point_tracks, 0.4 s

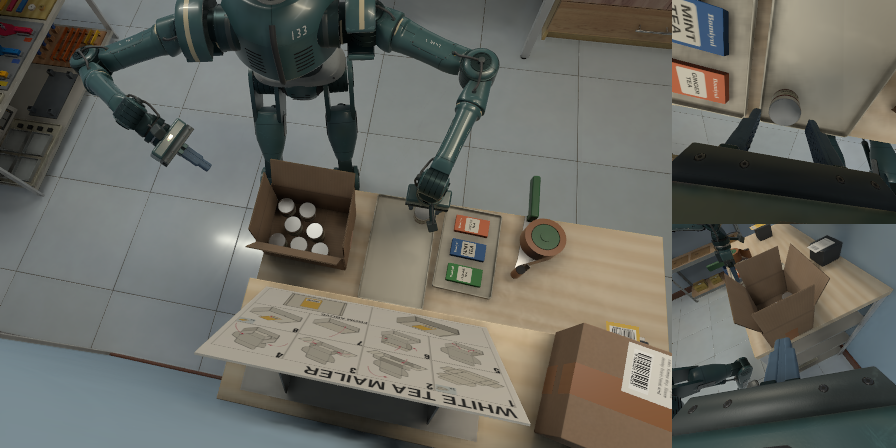R -333 -149 1135, 75 55 36, -47 83 -29, 0. L 248 -45 1243, 9 24 97, -97 -18 14, 62. Base. Camera 1228, -7 -36 -93
0: (162.6, 135.7, 1.091)
1: (206.8, 161.7, 1.138)
2: (202.5, 167.9, 1.132)
10: (428.3, 194.3, 1.127)
11: (408.8, 204.4, 1.249)
12: (438.3, 209.7, 1.237)
base: (0.000, 0.000, 0.000)

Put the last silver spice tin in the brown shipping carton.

0: (162.8, 135.7, 1.092)
1: (207.2, 161.3, 1.139)
2: (202.2, 168.4, 1.132)
10: (426.8, 198.8, 1.159)
11: (411.7, 209.0, 1.279)
12: (432.8, 212.7, 1.271)
